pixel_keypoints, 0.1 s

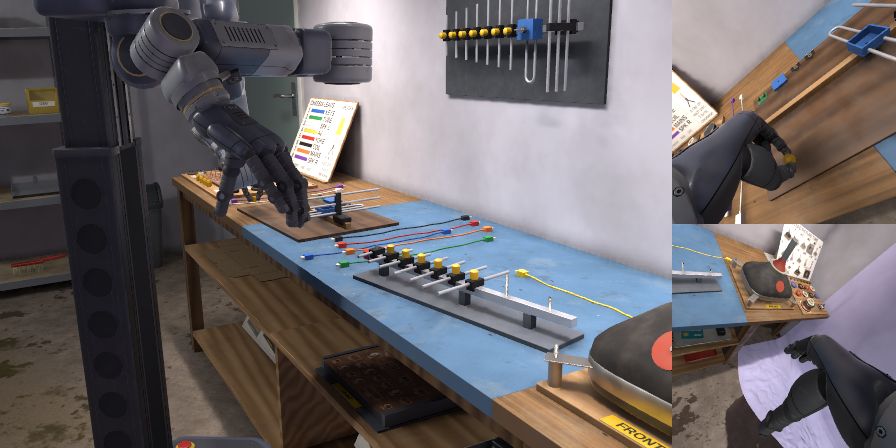R -95 -16 845, 3 97 25, 91 8 -41, 96, tips 15 -12 123, 21 106 124, 4 106 125, -13 107 122, -28 104 102. L -240 -81 1979, 7 96 26, -88 19 -44, 3, tips 15 -32 124, 16 -56 126, 7 -44 64, -10 -41 57, -22 -41 51. Base. Camera 452, -4 -97 -24

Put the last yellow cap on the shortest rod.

L414398500416458501420457499t501489497i501511496m500499499r500500500l500500500 B500500500
